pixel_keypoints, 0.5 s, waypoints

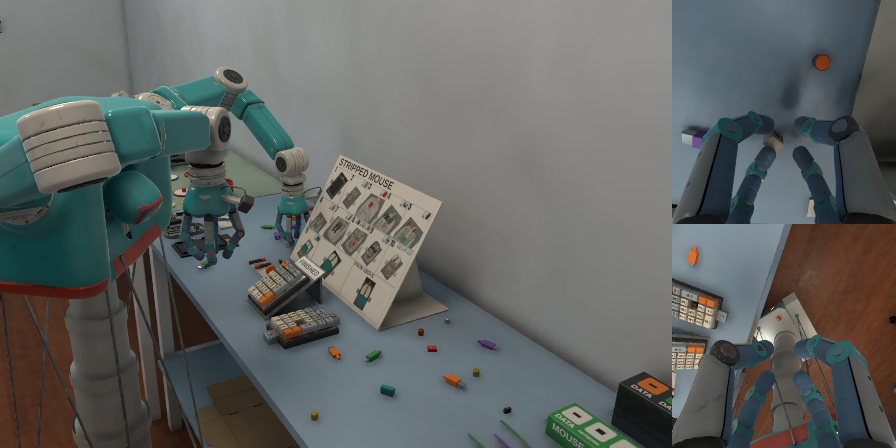R -207 48 1073, 0 93 36, -99 4 -11, 29, tips 0 -21 123, 22 0 123, 0 21 123, -21 0 123. L -115 36 1738, 1 93 37, 97 8 -22, 28, tips 0 21 123, 21 0 123, 0 -20 122, -21 0 123. Base. Camera 702, 1 -93 -37

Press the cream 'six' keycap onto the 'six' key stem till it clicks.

R372440500t500500500i500500500m500501500r500500500 L453456501465519501445517502t500500500i500500500m500496502r500500500 B500500500
